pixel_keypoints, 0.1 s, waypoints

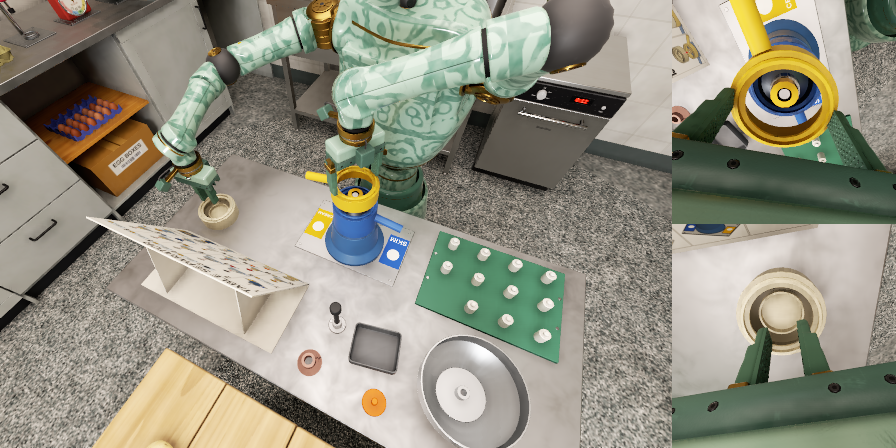R -370 -77 895, 4 57 82, -93 -27 23, 28. L 42 -100 684, 4 57 82, 86 -44 26, 99. Base. Camera 758, -4 -57 -82

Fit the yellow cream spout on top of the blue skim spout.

R356415500 L519384537537430529498458535 B500501500
